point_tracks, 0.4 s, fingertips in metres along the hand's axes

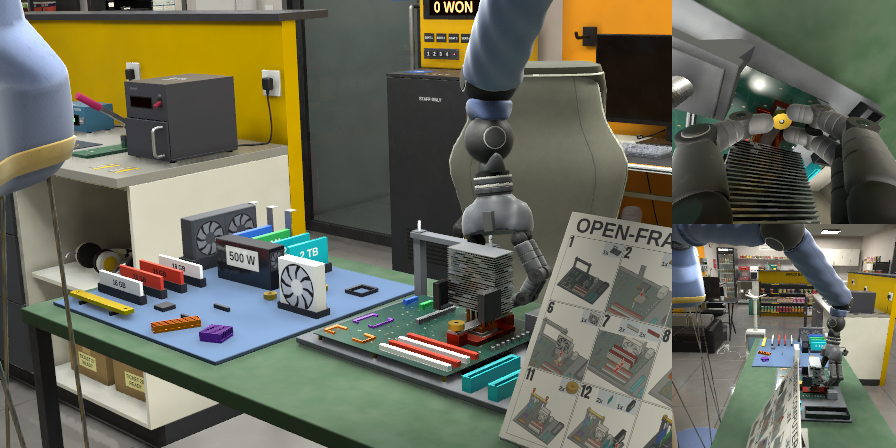R 264 130 1628, 10 99 2, 90 -8 -43, 13, tips 0 -24 159, 15 12 160, -15 10 161. Base. Camera 577, -4 -97 -24
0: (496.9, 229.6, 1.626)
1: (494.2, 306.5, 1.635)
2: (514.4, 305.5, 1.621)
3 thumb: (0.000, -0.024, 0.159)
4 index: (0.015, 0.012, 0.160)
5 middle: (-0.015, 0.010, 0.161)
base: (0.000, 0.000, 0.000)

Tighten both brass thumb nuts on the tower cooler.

0: (498.2, 230.0, 1.625)
1: (497.6, 306.6, 1.633)
2: (509.6, 306.5, 1.623)
3 thumb: (0.000, -0.005, 0.148)
4 index: (0.015, -0.003, 0.151)
5 middle: (-0.015, -0.004, 0.151)
